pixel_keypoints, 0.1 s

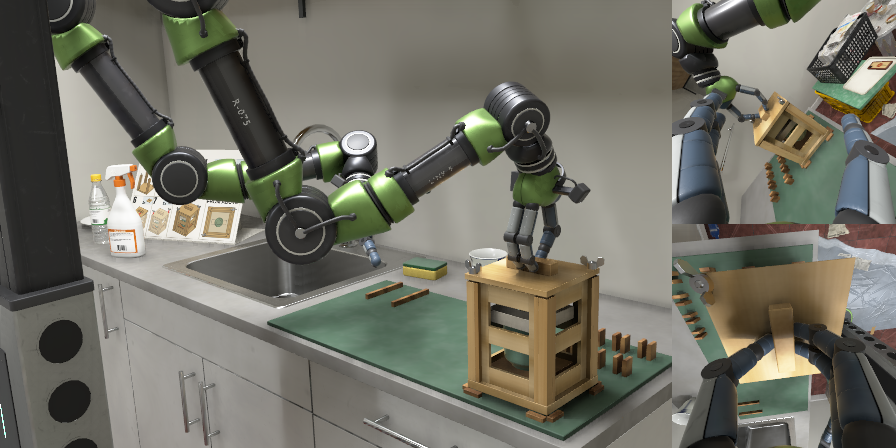R 303 55 1144, -2 98 19, -74 12 -66, 16, tips 0 -17 145, 12 16 146, -12 16 146. L 104 -3 1268, 43 32 -85, -52 85 6, 126, tips 0 75 145, 12 -74 147, -12 -74 147. Base. Camera 559, -5 -97 -23

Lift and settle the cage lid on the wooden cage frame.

R700436499698550495691553504t500525488i500477490m500476489 L527465500i500500500m500500500 B500500500
